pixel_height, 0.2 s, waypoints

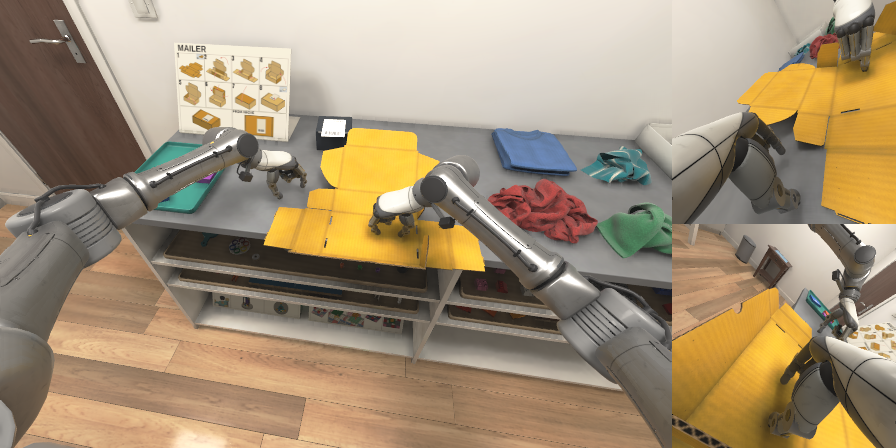R 131 572 526, 1 99 15, -98 -2 19, 28, tips 13 16 133, 17 74 134, 7 47 77, -11 44 69. L -128 560 680, 15 99 9, -84 17 -51, 36, tips 13 -15 134, 16 -87 135, 7 -47 81, -11 -43 71. Base. Head 9 46. Camera 590, 0 72 70, 100 0 0

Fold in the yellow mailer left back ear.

R385235005499499503493t500508500i499504501m500500497r500500497 L291188028500500500499t501500499i500501500m500500500r500500501 B500500500
